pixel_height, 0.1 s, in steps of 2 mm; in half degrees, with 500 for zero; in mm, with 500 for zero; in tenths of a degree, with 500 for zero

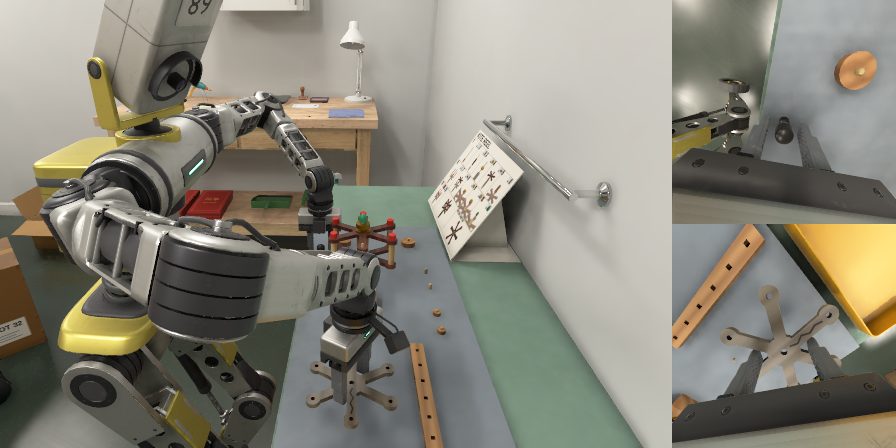R 26 542 522, 0 100 0, -54 0 -84, 62. L -42 592 1030, 0 100 0, 100 0 -4, 40. Base. Camera 1386, 0 44 90, 100 0 0

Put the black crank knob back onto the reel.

R351379422500500500495 L320250397500500500460 B500500500
